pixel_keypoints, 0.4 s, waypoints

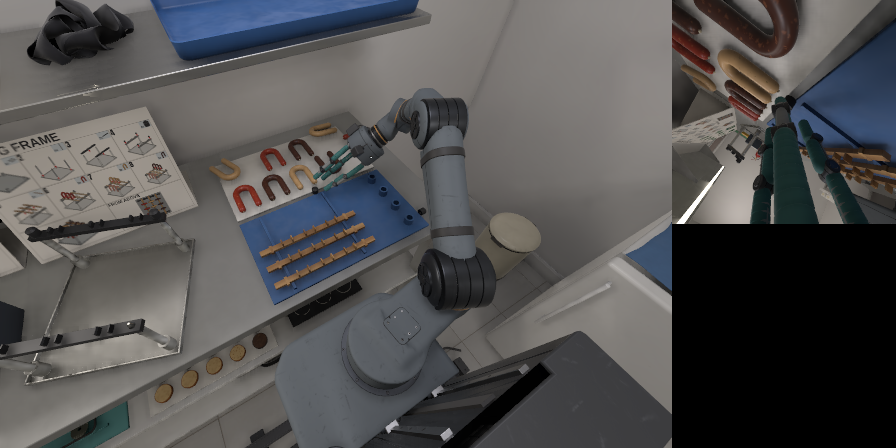R -39 -140 859, -75 51 42, 63 35 70, 41. Base. Camera 668, 0 -59 -81

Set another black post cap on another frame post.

R506410519471437518484449517 B500500500
